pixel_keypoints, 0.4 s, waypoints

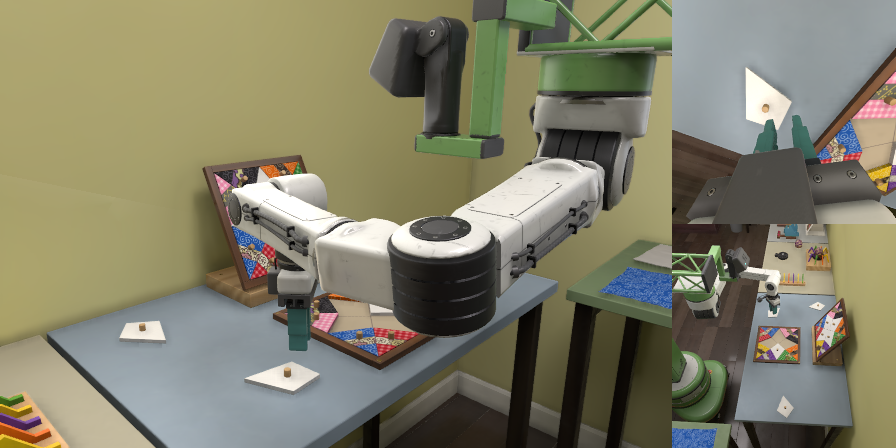R -57 181 828, 0 96 26, 8 -26 96, 24. Base. Camera 1290, 0 -97 -26

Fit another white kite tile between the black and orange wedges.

R449583474448702474452680475 B500500500
